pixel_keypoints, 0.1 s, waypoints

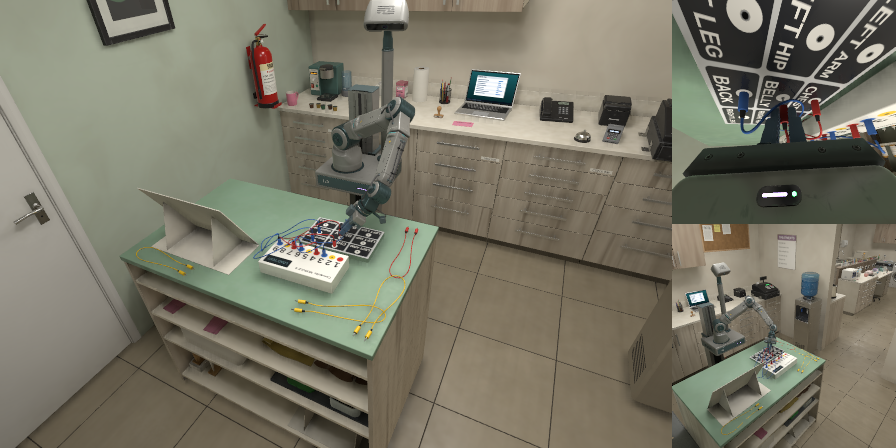R 26 26 1565, -60 63 49, -6 57 -82, 11. Base. Camera 996, -6 -81 -58

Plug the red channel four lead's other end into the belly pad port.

R524481503506509500505513506 B500500500
